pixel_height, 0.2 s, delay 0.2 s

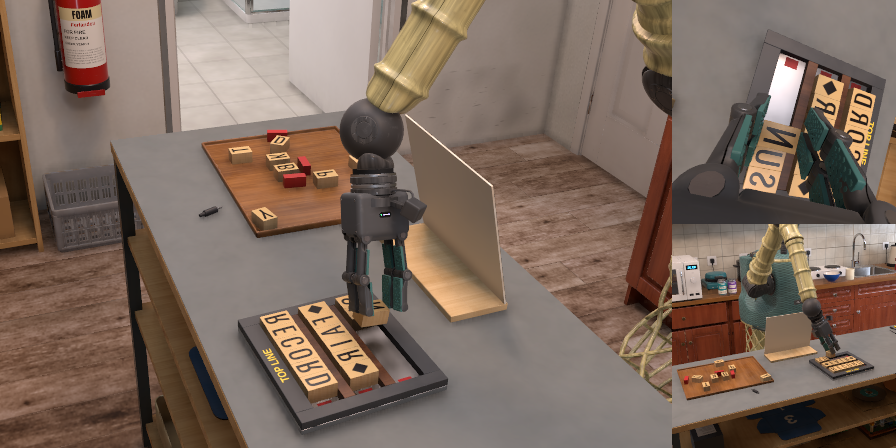R 86 672 947, 8 90 -43, -89 -13 -43, 41. Base. Camera 752, 2 51 86, 100 -4 0

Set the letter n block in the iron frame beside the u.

R376304070500500500490 B500500500
